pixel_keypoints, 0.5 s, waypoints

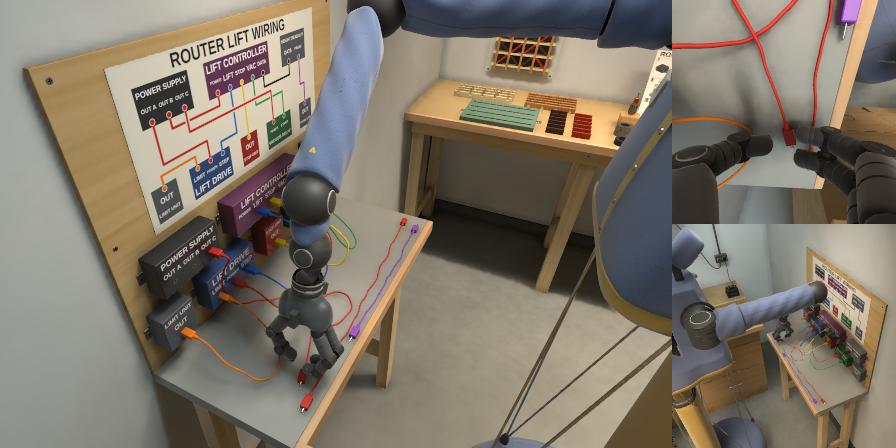R -71 283 867, -10 90 42, 88 27 -38, 24, tips 0 -24 159, 15 22 160, -15 23 160. Base. Camera 768, 0 -81 -58

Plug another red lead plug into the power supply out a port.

R467635499457705491476709503t500499500i500500500m500500500 B500500500
